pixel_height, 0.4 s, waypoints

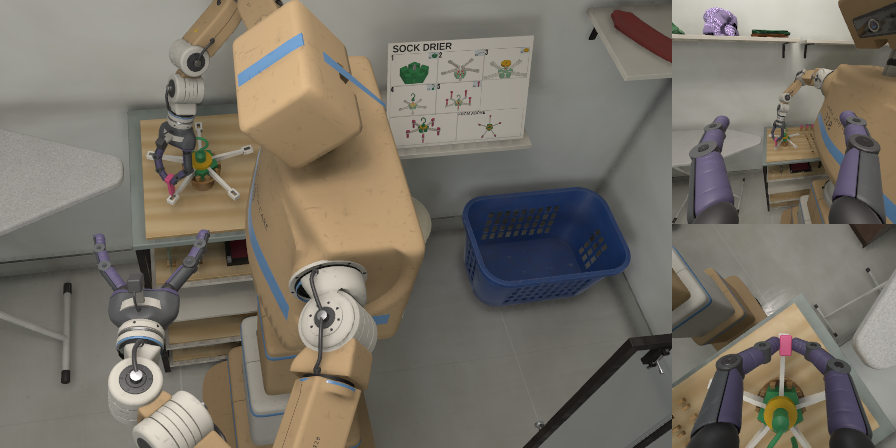R -265 1395 1080, -18 92 -36, -89 0 45, 8, tips 0 -11 146, 0 14 146. L -182 896 576, -7 7 100, 100 -6 7, 126, tips 0 75 146, 0 -74 147. Base. Camera 1567, 8 82 57, 100 -9 0

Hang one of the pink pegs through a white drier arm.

R171181157501500502492t500513494i500482492 L150239672
